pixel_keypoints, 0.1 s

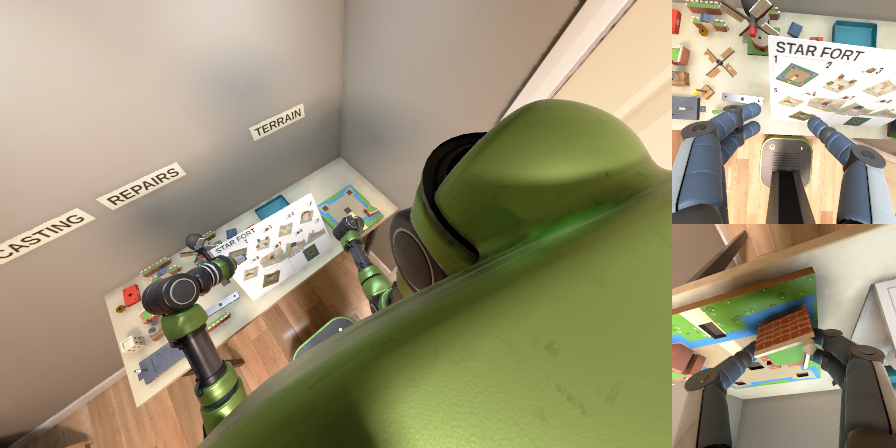R 51 19 1073, -21 11 97, -88 41 -23, 44, tips 0 -31 145, 12 30 146, -12 30 146. L -330 137 684, -26 15 95, 80 -53 30, 52, tips 0 35 146, 12 -33 147, -12 -34 147. Base. Camera 1809, 0 -49 -87

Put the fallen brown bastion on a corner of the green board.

R517501507514502505505509508t500518495i500486496m500486496 L382568501403554502379577498t500500500i500500500m500500500 B500500500
